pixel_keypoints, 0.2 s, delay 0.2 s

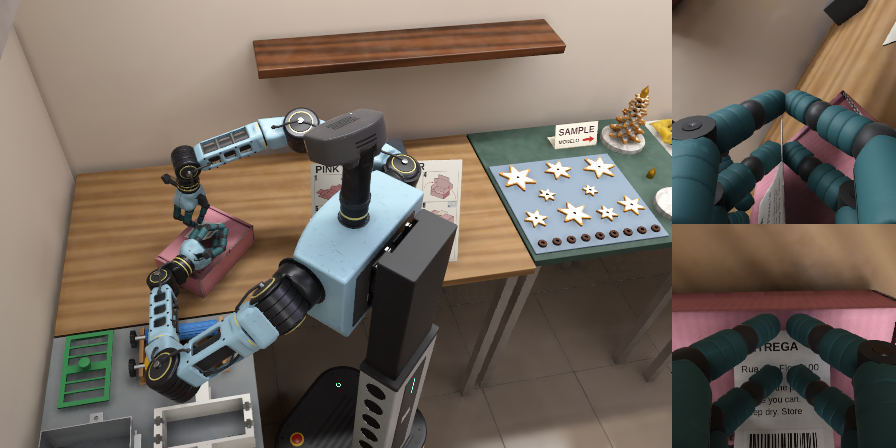R -403 -14 1680, -11 63 77, 51 -62 59, 3, tips 19 -10 131, 19 9 131, -19 9 131, -19 -9 131. L -318 17 1628, 51 -62 60, 53 77 35, 0, tips 18 7 130, 19 -6 131, -19 -8 131, -19 5 131. Base. Camera 1351, 3 -68 -73

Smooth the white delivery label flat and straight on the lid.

R353453505355498507358492504t500500500i500500500m500500500r500500500 L354551500t500499499i500504499m500504499r500497499 B500500500
